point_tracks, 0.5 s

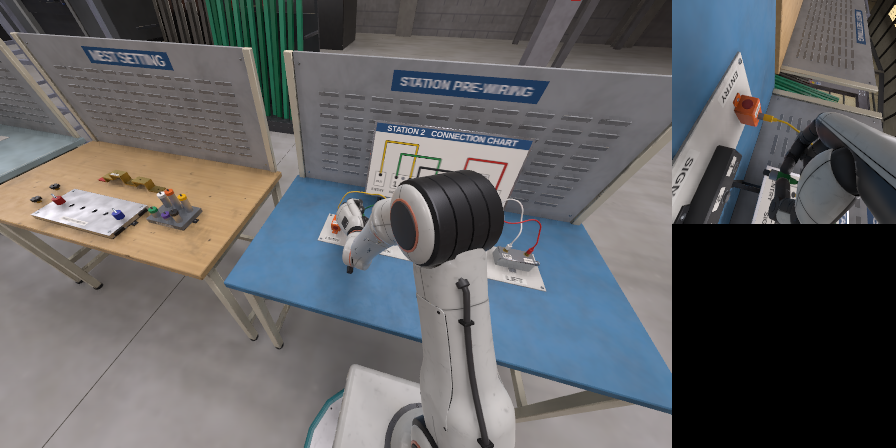R 109 -36 942, 58 -23 78, -73 -57 37, 0, tips 25 51 154, 27 78 156, 9 64 89, -14 61 79, -31 60 72. Base. Camera 779, 0 -69 -72
0: (346.1, 220.8, 0.848)
1: (364.5, 215.3, 0.938)
2: (360.5, 212.5, 0.946)
3: (0.025, 0.051, 0.154)
4: (0.027, 0.078, 0.156)
5: (0.009, 0.064, 0.089)
6: (-0.014, 0.061, 0.079)
7: (-0.031, 0.060, 0.072)
base: (0.000, 0.000, 0.000)

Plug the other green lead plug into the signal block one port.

0: (345.4, 218.4, 0.897)
1: (364.9, 216.2, 0.982)
2: (361.4, 213.5, 0.992)
3: (0.028, 0.072, 0.143)
4: (0.030, 0.057, 0.143)
6: (-0.015, 0.061, 0.079)
7: (-0.031, 0.059, 0.072)
